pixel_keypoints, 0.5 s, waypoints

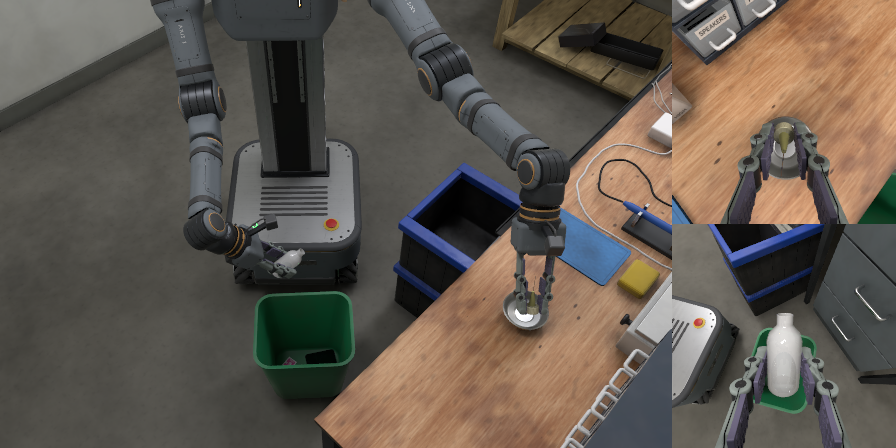R -113 88 1382, 62 34 71, 27 75 -60, 33. L 335 133 1067, 1 96 27, -100 1 0, 22. Camera 1730, -1 -62 -79

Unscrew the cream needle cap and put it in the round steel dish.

R409533500447545499451570502 L696527514686625514697625514
